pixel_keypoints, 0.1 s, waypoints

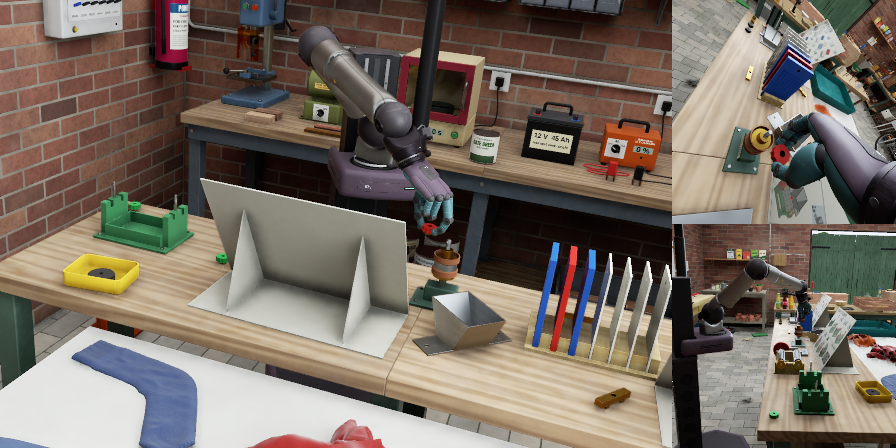R 198 5 1545, -10 92 37, 78 30 -55, 23, tips 15 28 124, 24 66 125, 7 66 125, -10 42 56, -22 42 51. Base. Camera 733, 9 -93 -37

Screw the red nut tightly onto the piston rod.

R614407493599485488612489499t502516496i499491497m500493497r501499500l501498501 B500500500
